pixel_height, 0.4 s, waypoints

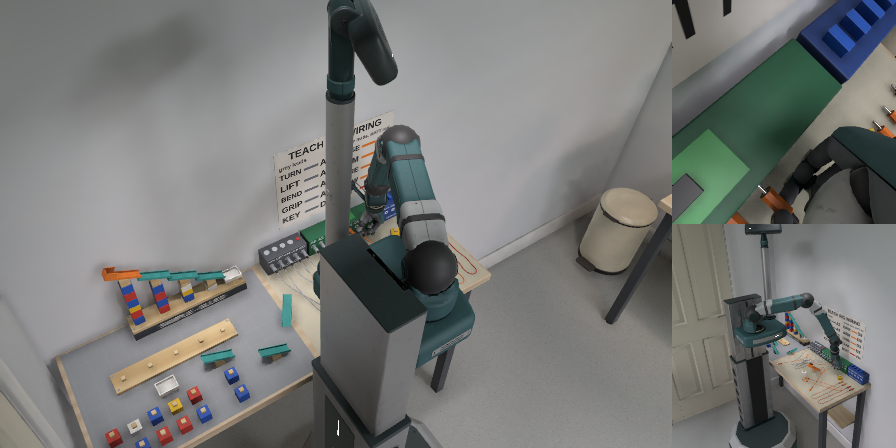R 104 1420 1334, -50 81 -30, 65 58 48, 0, tips 16 36 105, 19 56 107, 6 44 63. Base. Camera 1449, 1 71 70, 100 -1 0

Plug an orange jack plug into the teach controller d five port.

R359234031500499500500t503514492i502485491m500500501 B500500500
